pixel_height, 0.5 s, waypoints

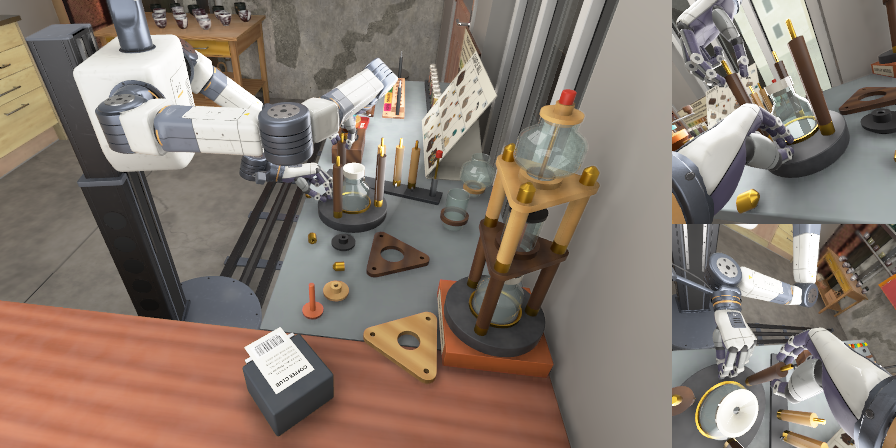R 16 518 1045, 0 100 0, -69 0 73, 30, tips 15 24 124, 24 69 125, 7 69 125, -10 40 66, -21 39 59. L -31 662 990, 61 78 -17, -79 58 -20, 3, tips 15 -38 124, 24 -56 126, 6 -56 125, -10 -40 66, -22 -39 60. Base. Camera 710, 0 61 79, 100 0 0

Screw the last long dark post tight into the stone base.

R341141191500413501487t500505500i500492500m500493500r500500500l500500500 L324197042501500502517t497516503i500500499m500500500r500500499l500501500 B500500500
